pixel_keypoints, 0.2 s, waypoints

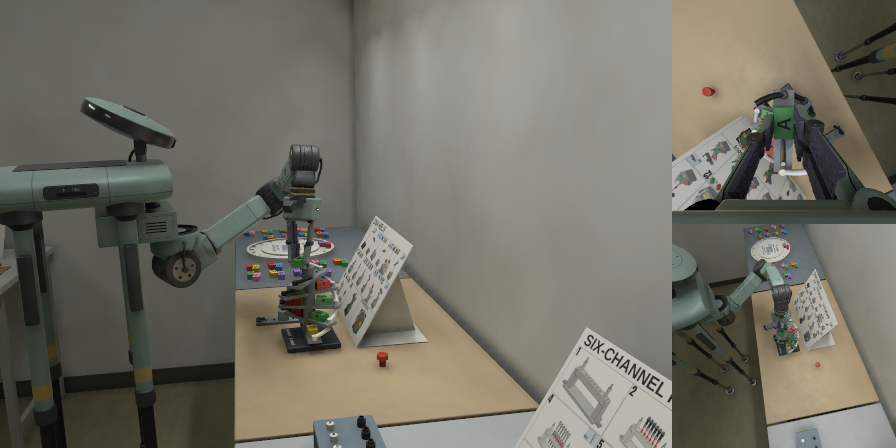R -90 80 1515, -4 100 7, -91 -7 40, 23. Base. Camera 1478, -2 -98 -20

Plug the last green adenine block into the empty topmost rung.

R465476501467547504460546498 B500500500
